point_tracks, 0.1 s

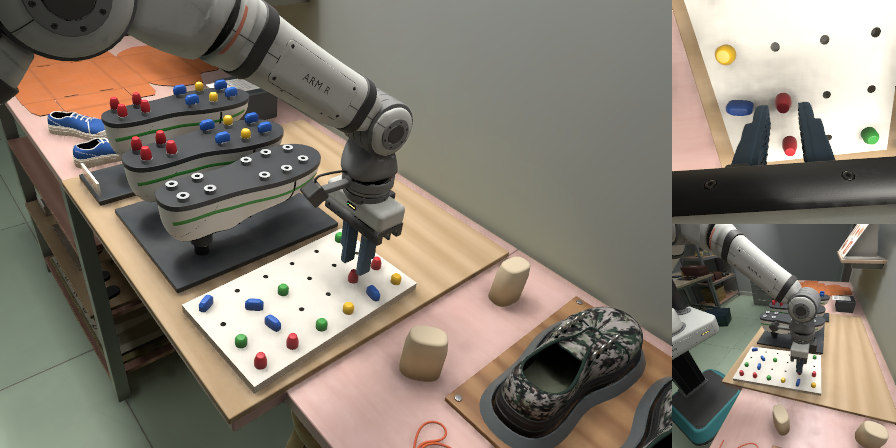R 30 54 768, -9 81 58, -64 -50 59, 24. Camera 558, 9 -80 -59
0: (365.0, 191.2, 0.698)
1: (364.7, 267.1, 0.755)
2: (345.3, 251.2, 0.781)

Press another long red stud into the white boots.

0: (364.0, 203.6, 0.709)
1: (363.6, 277.5, 0.767)
2: (344.6, 261.5, 0.792)
